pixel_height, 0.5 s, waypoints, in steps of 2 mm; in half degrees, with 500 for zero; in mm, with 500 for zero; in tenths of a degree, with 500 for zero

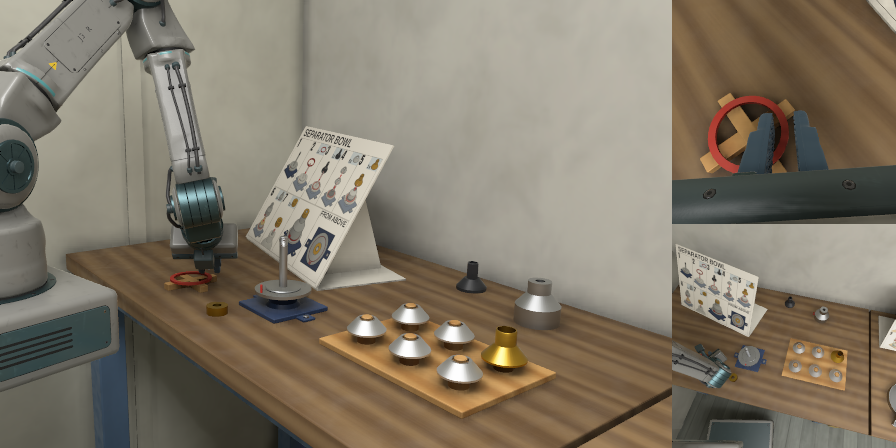R -224 362 1225, -6 67 74, 100 -1 9, 17. Base. Camera 1201, 1 22 98, 100 -3 0

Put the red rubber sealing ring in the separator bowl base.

R209272413500500500500 B500500500
